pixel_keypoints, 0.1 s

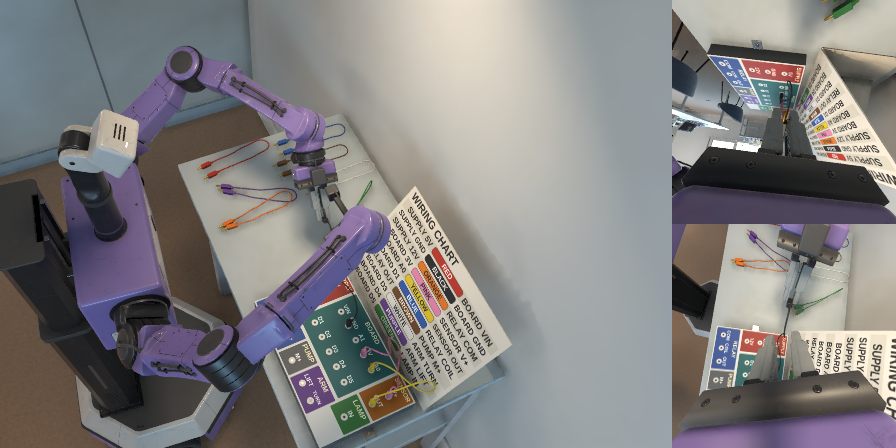R 6 18 1373, -23 4 97, 73 -65 20, 22. L -33 -23 1504, 18 95 25, 95 -24 22, 10. Base. Camera 1454, 6 -53 -84

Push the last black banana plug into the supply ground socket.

R509494526485488522503478522 L476410500489483499481485501 B500500500
